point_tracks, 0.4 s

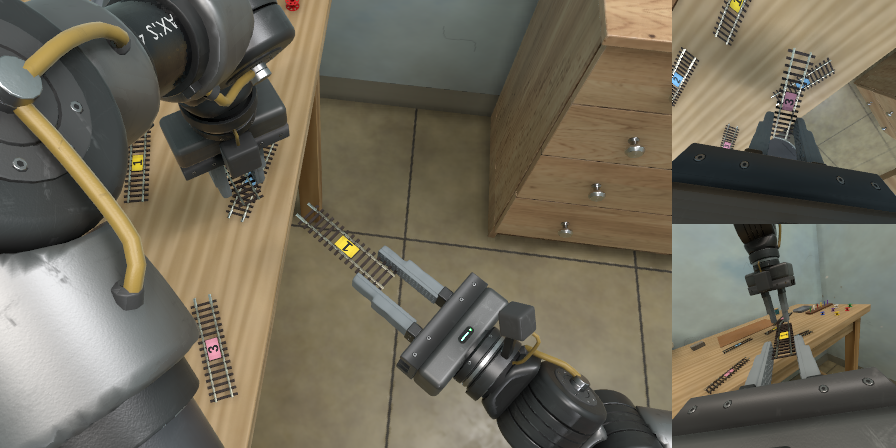R 41 49 610, -74 -61 28, 67 -67 32, 29. L -106 -51 664, -1 43 90, 88 -42 21, 29. Camera 1445, 1 -43 -90
0: (471.3, 349.8, 0.576)
1: (359.9, 288.4, 0.602)
2: (391.3, 254.6, 0.618)
10: (221.3, 112.0, 0.556)
11: (259.1, 168.2, 0.669)
12: (218.6, 186.1, 0.659)

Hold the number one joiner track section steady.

0: (471.3, 349.8, 0.576)
1: (364.4, 283.5, 0.604)
2: (387.0, 259.1, 0.616)
10: (182.6, 119.2, 0.585)
11: (220.7, 180.2, 0.694)
12: (189.7, 180.6, 0.693)
